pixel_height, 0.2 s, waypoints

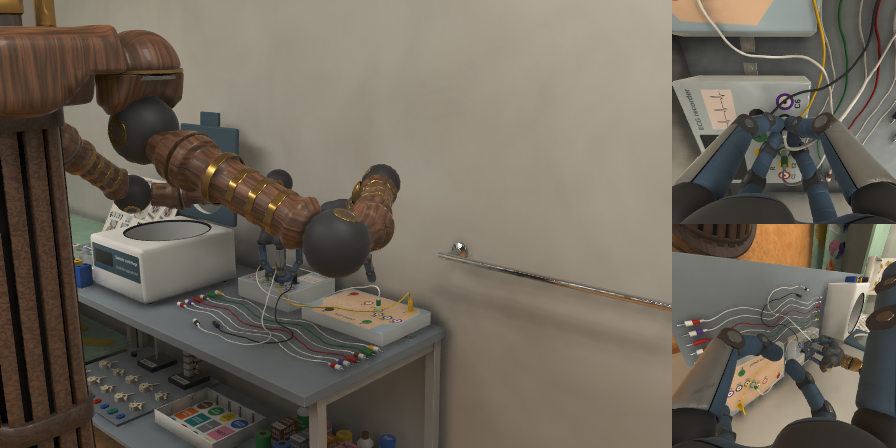R -54 484 1645, -52 70 49, 13 -50 86, 12, tips 0 -16 163, 145 0 159, 0 16 163, -147 0 157. L -169 666 2049, 1 100 0, 3 0 -100, 5, tips 0 14 178, 13 0 178, 0 -11 178, -12 -1 178. Base. Camera 755, 0 24 97, 100 1 0

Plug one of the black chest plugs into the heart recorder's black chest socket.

R315255271500500500499t500501500i502500498m500500500r500500500 L281277086500500500510t500506500i507500500m500491500r492501500 B500500500
